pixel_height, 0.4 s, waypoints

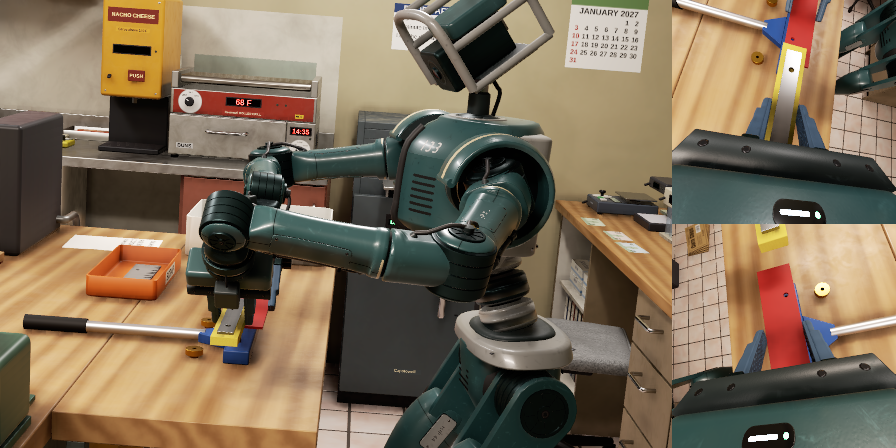R -101 445 1687, -1 75 -66, -100 0 2, 51. L -115 410 1476, 2 76 65, 100 -1 -2, 35. Base. Camera 518, 1 18 98, 100 -7 0

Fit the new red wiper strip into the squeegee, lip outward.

R251314050500500500490 L232313109500500500490 B500500500
